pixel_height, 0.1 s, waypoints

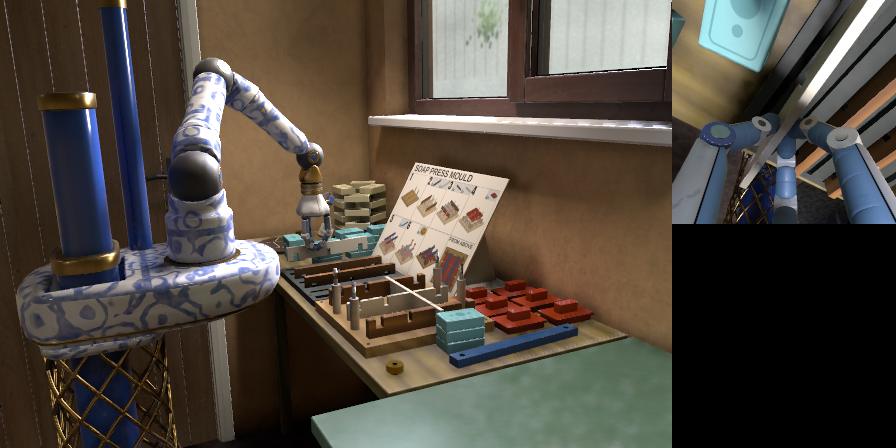R -77 406 1575, 0 100 0, 46 0 -89, 4, tips 0 -12 146, 5 6 145, -6 7 144. Base. Camera 468, -1 21 98, 100 4 0

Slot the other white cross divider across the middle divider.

R319242079500481500504t500520489i483486485m517488487 B500500500
